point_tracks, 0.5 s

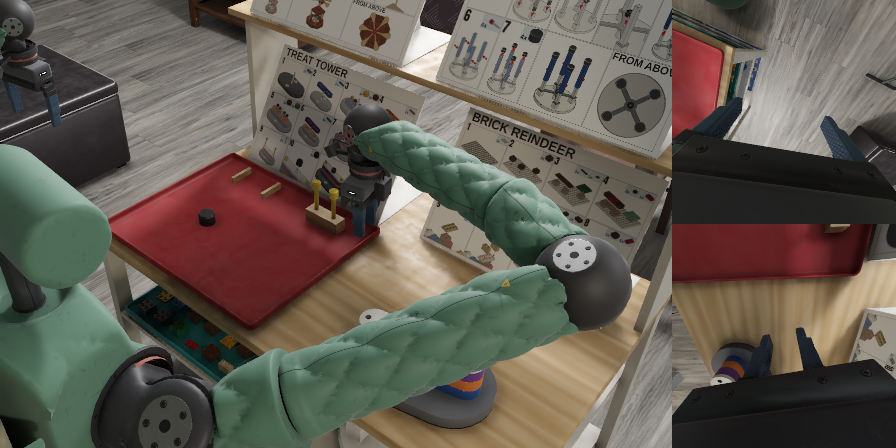R 55 1 1381, -1 80 60, 49 -52 70, 34. L -647 -240 1560, -1 80 61, -86 -32 40, 110. Camera 989, 1 -79 -61
0: (365.7, 170.6, 1.309)
1: (357.1, 231.0, 1.362)
2: (370.2, 216.4, 1.400)
10: (21.5, 60.1, 1.487)
11: (15.0, 104.3, 1.586)
12: (56.5, 119.8, 1.533)

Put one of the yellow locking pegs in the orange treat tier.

0: (341.3, 136.8, 1.406)
1: (334.1, 194.2, 1.460)
2: (346.9, 181.4, 1.498)
10: (21.4, 60.1, 1.487)
11: (15.0, 104.2, 1.586)
12: (56.5, 119.8, 1.534)
